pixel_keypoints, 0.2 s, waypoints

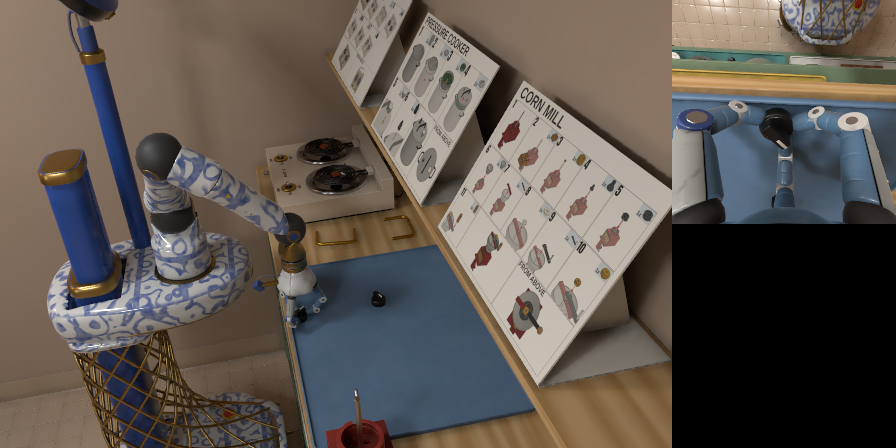R -84 225 1632, 8 85 52, 29 -52 81, 26, tips 0 -30 133, 13 10 132, -14 10 132. Base. Camera 1034, -8 -85 -52

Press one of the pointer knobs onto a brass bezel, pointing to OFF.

R458570499461636502467623495t500529479i469479459m531479460 B500500500
